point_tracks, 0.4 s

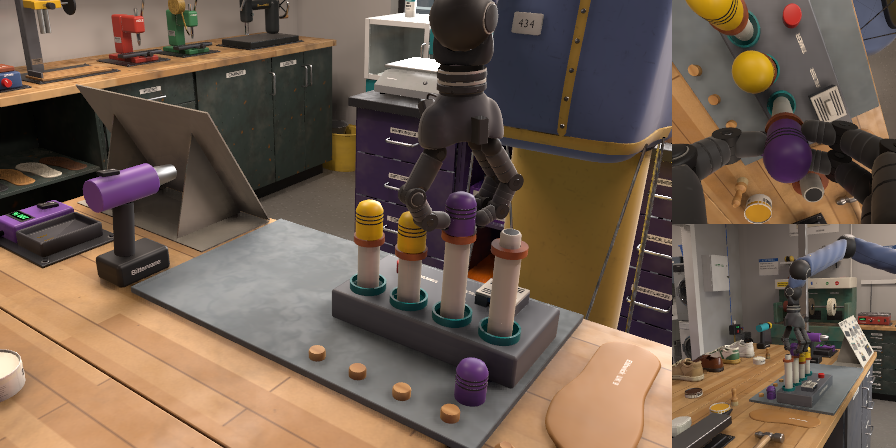R 162 0 870, 5 92 39, 92 -19 34, 29, tips 0 -26 157, 15 25 160, -15 26 160. Base. Camera 1428, 0 -92 -39
0: (459.4, 135.4, 0.824)
1: (441.3, 227.0, 0.862)
2: (473.0, 219.8, 0.879)
3: (0.000, -0.026, 0.157)
4: (0.015, 0.025, 0.160)
5: (-0.015, 0.026, 0.160)
base: (0.000, 0.000, 0.000)

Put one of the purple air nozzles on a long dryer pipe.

0: (459.5, 135.5, 0.824)
1: (441.0, 227.2, 0.861)
2: (473.8, 219.7, 0.879)
3: (0.000, -0.028, 0.157)
4: (0.015, 0.027, 0.160)
5: (-0.015, 0.028, 0.160)
